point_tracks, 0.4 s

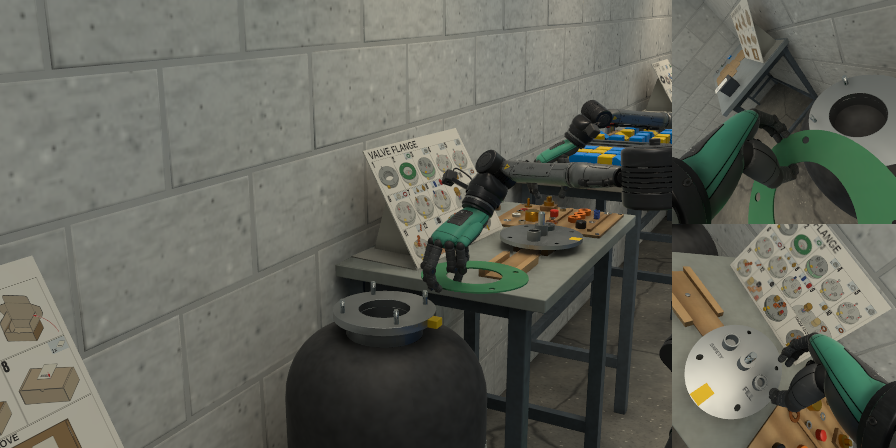R 536 -78 1987, 3 97 26, -98 -2 19, 43, tips 15 18 124, 24 76 126, 7 77 125, -10 40 66, -21 39 60. L 200 104 1432, -1 97 23, 79 -14 60, 41, tips 15 -19 124, 24 -75 125, 6 -75 125, -10 -43 56, -22 -42 51. Base. Camera 567, -3 -97 -26
0: (550.5, 144.5, 1.956)
1: (561.7, 192.1, 1.981)
2: (535.7, 191.8, 1.993)
3: (0.015, 0.018, 0.124)
4: (0.024, 0.076, 0.126)
5: (0.007, 0.077, 0.125)
6: (-0.010, 0.040, 0.066)
7: (-0.021, 0.039, 0.060)
10: (448.0, 215.6, 1.404)
11: (457.2, 277.2, 1.451)
12: (433.2, 283.3, 1.414)
13: (0.015, -0.019, 0.124)
14: (0.024, -0.075, 0.125)
15: (0.006, -0.075, 0.125)
16: (-0.010, -0.043, 0.056)
17: (-0.022, -0.042, 0.051)
base: (0.000, 0.000, 0.000)

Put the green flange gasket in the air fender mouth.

0: (550.5, 144.5, 1.956)
1: (561.8, 192.1, 1.981)
2: (535.6, 191.8, 1.993)
6: (-0.010, 0.040, 0.067)
10: (440.4, 220.9, 1.359)
11: (447.0, 285.2, 1.401)
12: (428.1, 290.1, 1.373)
13: (0.017, -0.040, 0.119)
14: (0.023, -0.064, 0.123)
15: (0.006, -0.065, 0.122)
